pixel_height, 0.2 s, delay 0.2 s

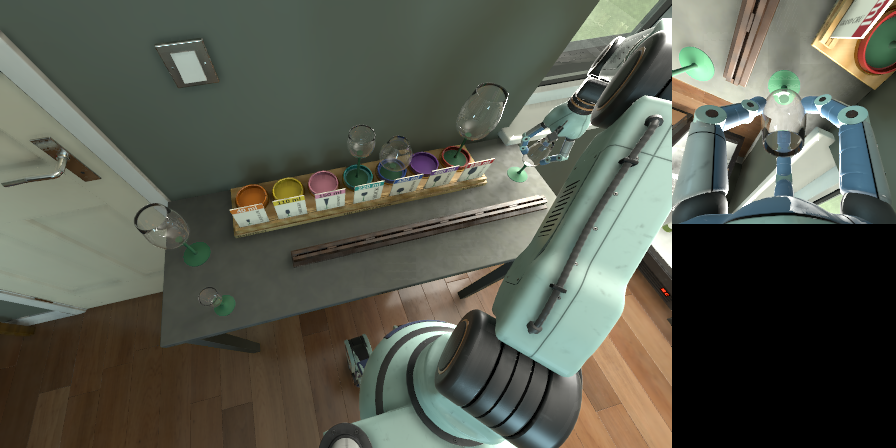R 566 576 530, 1 100 0, -23 1 97, 43, tips 0 -30 146, 26 15 146, -25 15 146. Base. Head -14 62. Camera 717, 0 88 47, 100 0 0

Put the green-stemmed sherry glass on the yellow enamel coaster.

R520161167499500500485t500510496i485491494m514493495 B500500500 E501500
